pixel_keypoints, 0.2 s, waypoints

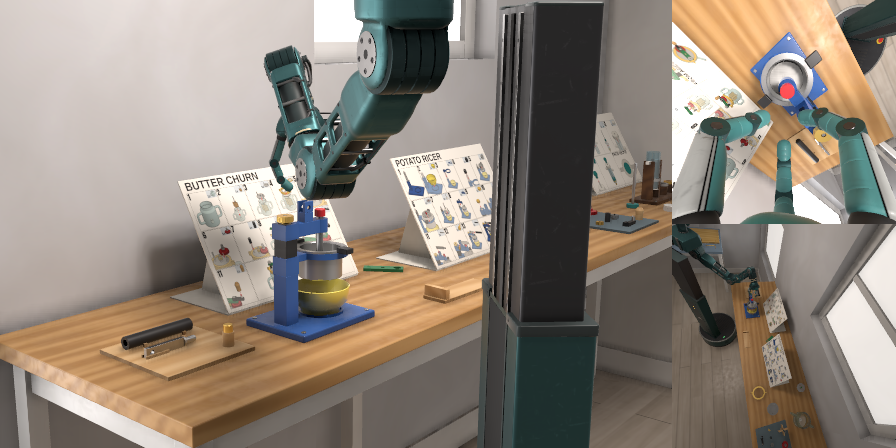R -65 -80 1742, 2 98 21, -35 20 -91, 39, tips 0 -28 152, 24 14 152, -24 14 152. Base. Camera 567, 0 -98 -21

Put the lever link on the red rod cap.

R437344494446432493434439493t500500500i500500500m500500500 B500500500
